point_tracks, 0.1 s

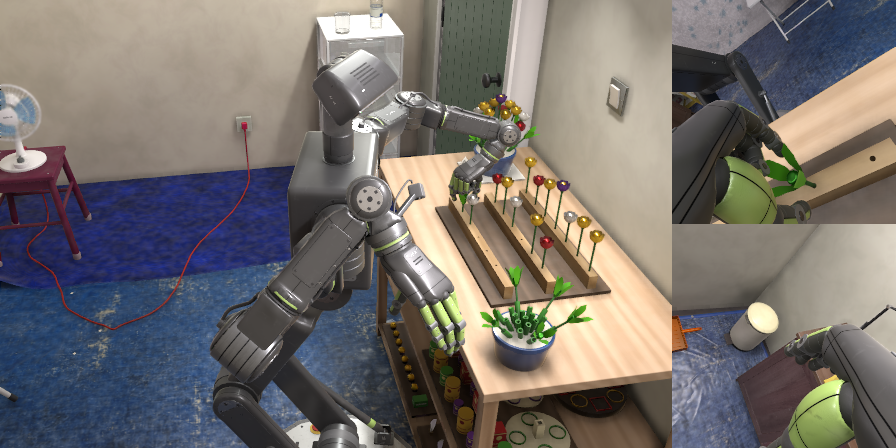R 139 155 1091, 1 85 53, 76 34 -55, 96, tips 15 -12 123, 21 106 124, 4 106 125, -13 107 122, -28 104 102. L 379 -84 2075, 0 84 54, 97 -14 21, 29, tips 15 -16 124, 15 -77 125, 6 -44 74, -10 -40 66, -21 -39 60. Base. Camera 1149, -2 -85 -53
0: (429.1, 259.7, 1.027)
1: (394.1, 308.1, 1.123)
2: (456.4, 339.0, 1.059)
3: (0.015, -0.012, 0.123)
4: (0.021, 0.106, 0.124)
5: (0.004, 0.106, 0.125)
6: (-0.013, 0.107, 0.122)
7: (-0.028, 0.104, 0.102)
10: (467.3, 158.4, 2.011)
11: (471.0, 193.6, 2.080)
12: (455.6, 195.7, 2.070)
13: (0.015, -0.016, 0.124)
14: (0.015, -0.077, 0.125)
15: (0.006, -0.044, 0.074)
16: (-0.010, -0.040, 0.066)
17: (-0.021, -0.039, 0.060)
base: (0.000, 0.000, 0.000)

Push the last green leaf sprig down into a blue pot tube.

0: (429.1, 259.7, 1.027)
1: (394.0, 308.1, 1.123)
2: (456.4, 339.0, 1.059)
10: (467.3, 158.3, 2.010)
11: (469.2, 193.7, 2.079)
12: (457.5, 195.4, 2.071)
13: (0.015, -0.028, 0.124)
14: (0.015, -0.065, 0.125)
17: (-0.021, -0.038, 0.059)
